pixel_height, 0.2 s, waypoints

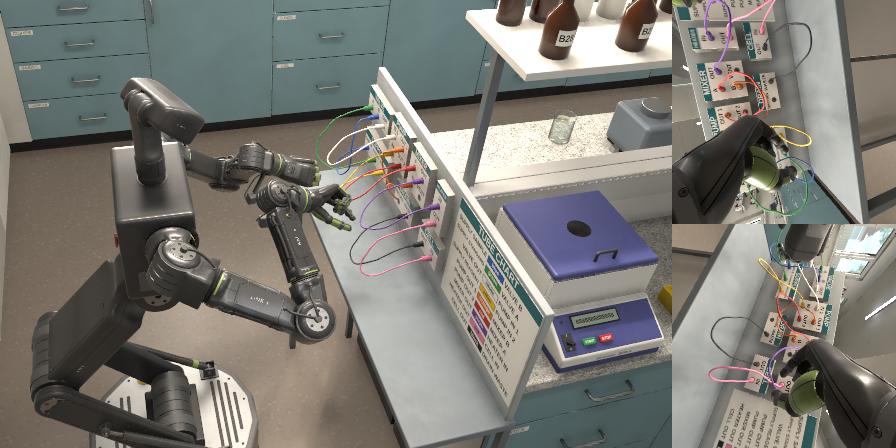R 112 1143 1325, 82 53 -21, 26 -1 97, 12, tips 15 28 124, 15 66 125, 7 44 74, -10 40 66, -22 39 60. L 11 1224 1594, 29 60 75, -93 0 37, 11, tips 15 -28 125, 15 -65 125, 7 -44 74, -10 -40 66, -22 -39 60. Base. Camera 1373, 5 66 75, 100 -7 0

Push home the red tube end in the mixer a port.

R349243197501517503501t500500500i500500500m500500499l500500500 L308177149500500500499t500500500i500500500m500501500r500499499l500500500 B500500500
